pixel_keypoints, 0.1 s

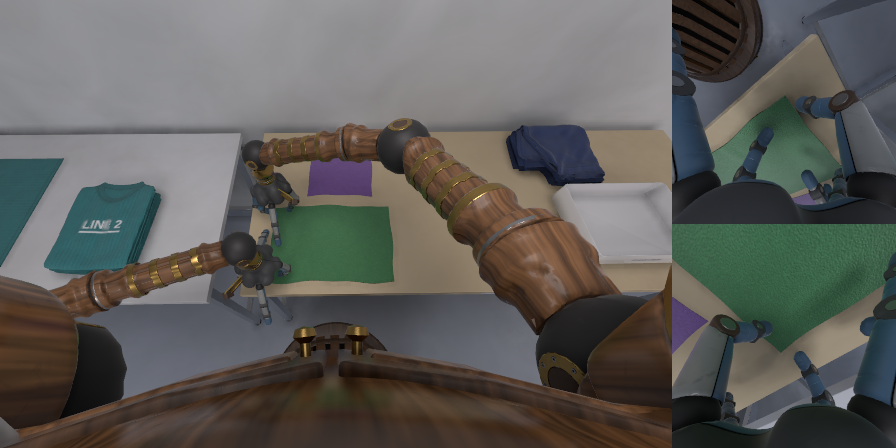R -212 -54 1002, 3 49 87, -99 12 -3, 53, tips 0 -36 179, 146 0 157, 0 36 179, -146 0 157. L -224 169 896, 1 39 92, -99 12 -3, 53, tips 0 36 179, 146 0 158, 0 -37 179, -146 0 157. Base. Camera 1704, 0 -47 -88

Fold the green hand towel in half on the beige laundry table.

R433451511452477510429481510i499500500m500500500r500500499 L422561500420576500444572500i500500500m500499500r499500500 B500500500
